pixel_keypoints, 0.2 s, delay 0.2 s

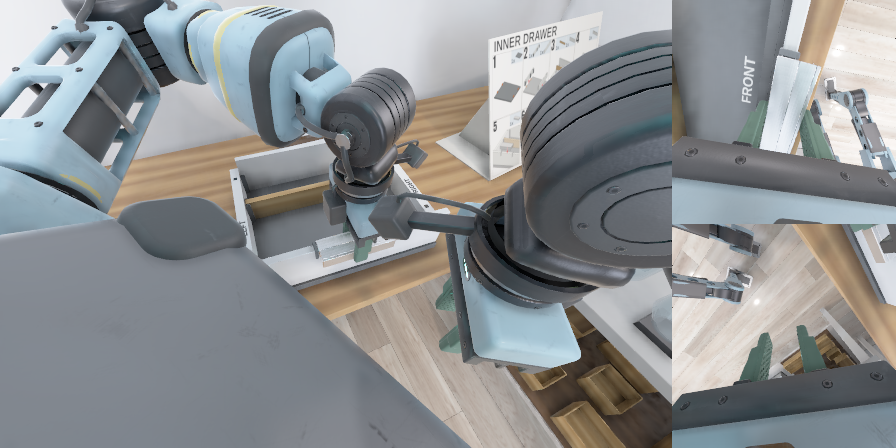R 118 101 268, 0 62 78, 15 -77 62, 32. L 30 28 410, -1 62 79, 33 74 -58, 39. Base. Head 41 52. Camera 442, 0 -62 -78

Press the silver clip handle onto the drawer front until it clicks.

R675555505617683503611608503 L525439491521531521516516466 B500500500
